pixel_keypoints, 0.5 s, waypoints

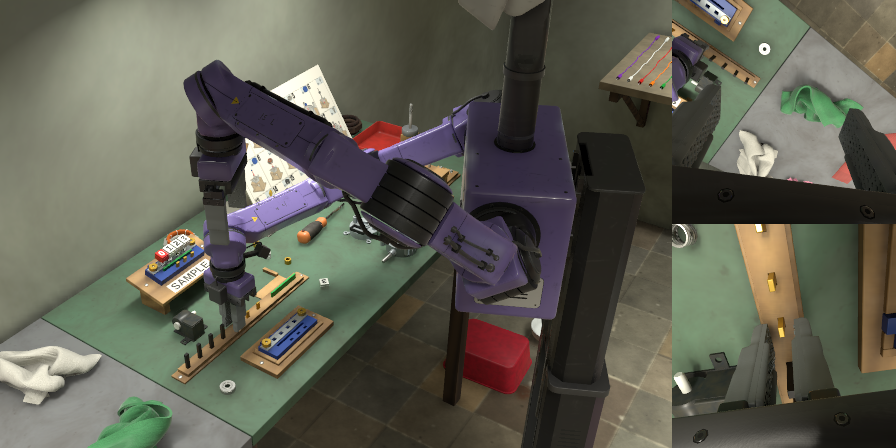R -208 198 1629, 1 83 55, 83 30 -48, 18. L -166 -10 1241, 1 83 55, -15 55 -82, 94. Base. Camera 1916, -1 -83 -55

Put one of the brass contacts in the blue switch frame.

R393573500394641498402646503 L386387500 B500500500
